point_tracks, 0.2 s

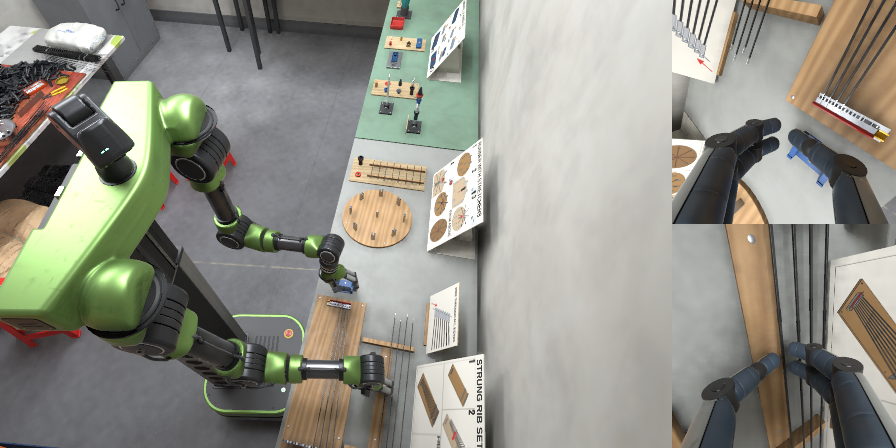R 157 544 1244, 52 56 65, 83 -15 -53, 9, tips 0 -13 146, 12 12 147, -12 12 147. L 54 230 1385, 57 53 63, -82 45 36, 8, tips 0 13 145, 12 -12 146, -12 -12 146. Base. Camera 2178, -3 -55 -83
0: (365.8, 378.5, 1.166)
1: (379.0, 388.9, 1.252)
2: (386.8, 389.6, 1.236)
3: (0.000, -0.013, 0.146)
4: (0.012, 0.012, 0.147)
5: (-0.012, 0.012, 0.147)
10: (330.8, 271.3, 1.310)
11: (346.6, 287.7, 1.390)
12: (353.0, 284.6, 1.380)
13: (0.000, 0.013, 0.145)
14: (0.012, -0.012, 0.146)
15: (-0.012, -0.012, 0.146)
base: (0.000, 0.000, 0.000)

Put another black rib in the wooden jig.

0: (366.7, 379.1, 1.170)
1: (379.8, 389.5, 1.256)
2: (387.6, 390.2, 1.240)
4: (0.012, 0.013, 0.147)
10: (330.7, 271.2, 1.310)
11: (346.4, 287.7, 1.390)
12: (353.0, 284.6, 1.380)
13: (0.000, 0.014, 0.146)
